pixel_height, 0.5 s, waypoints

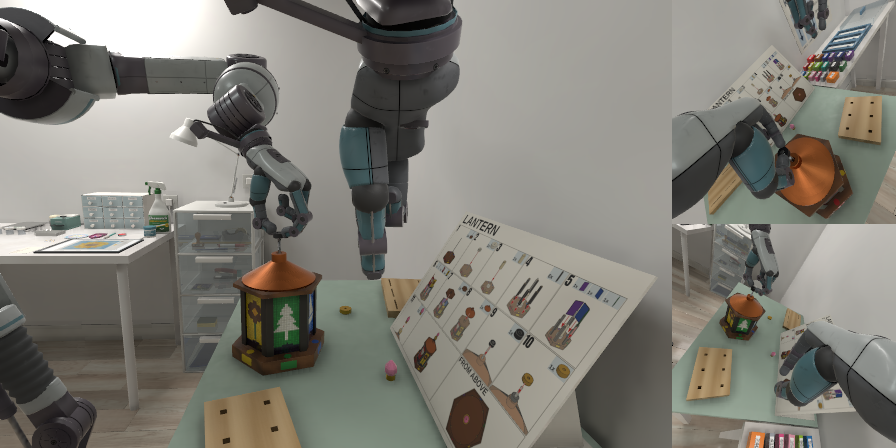R 38 86 328, 1 100 0, 19 0 98, 3, tips 22 41 153, 24 75 155, 9 54 93. L -98 145 650, -1 100 -1, -90 0 43, 6, tips 24 -38 133, 27 -73 135, 9 -56 78. Base. Camera 371, 0 18 98, 100 -2 0

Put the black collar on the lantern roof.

R374251285500500500501t500499500i500501500m500500500 L280251196500500500494t500496499i501503498m500500501 B500500500
